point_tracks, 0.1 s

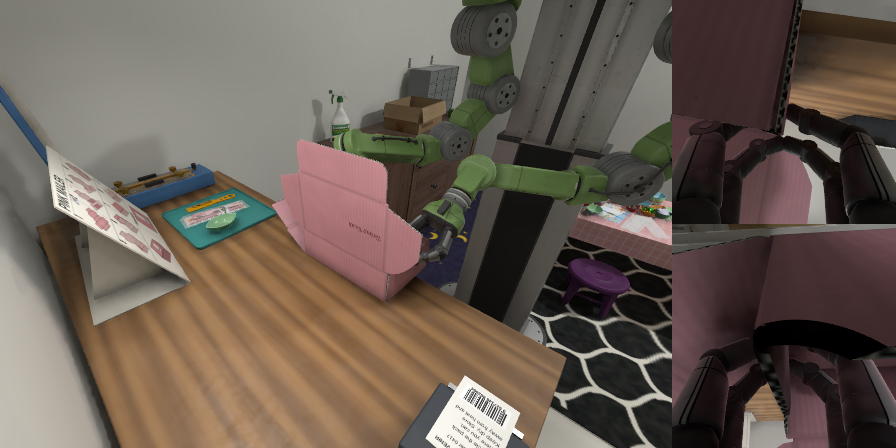R -29 33 854, -27 93 23, 71 36 -61, 0, tips 19 -4 141, 18 9 141, -18 7 144, -18 -7 144. L 173 73 677, -63 76 -14, 71 49 -51, 9, tips 18 7 142, 18 -18 145, -18 -5 141, -18 5 141. Base. Camera 1287, -1 -84 -54
0: (336.5, 193.7, 0.826)
1: (322.3, 233.2, 0.860)
2: (327.2, 236.0, 0.848)
3: (0.019, -0.004, 0.141)
4: (0.018, 0.009, 0.141)
5: (-0.018, 0.007, 0.144)
6: (-0.018, -0.007, 0.144)
10: (443.9, 214.8, 0.694)
11: (418.2, 259.4, 0.670)
12: (407.3, 252.3, 0.685)
13: (0.018, 0.007, 0.142)
14: (0.018, -0.018, 0.145)
15: (-0.018, -0.005, 0.141)
16: (-0.018, 0.005, 0.141)
base: (0.000, 0.000, 0.000)

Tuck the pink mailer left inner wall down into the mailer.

0: (337.9, 201.3, 0.841)
1: (324.0, 240.0, 0.874)
2: (328.9, 242.7, 0.862)
3: (0.019, 0.000, 0.140)
4: (0.018, -0.006, 0.137)
5: (-0.018, -0.006, 0.138)
6: (-0.018, 0.007, 0.137)
10: (446.1, 215.9, 0.688)
11: (416.8, 259.0, 0.670)
12: (409.4, 253.7, 0.679)
13: (0.019, -0.016, 0.128)
14: (0.018, 0.022, 0.121)
15: (-0.018, 0.026, 0.120)
16: (-0.018, -0.026, 0.120)
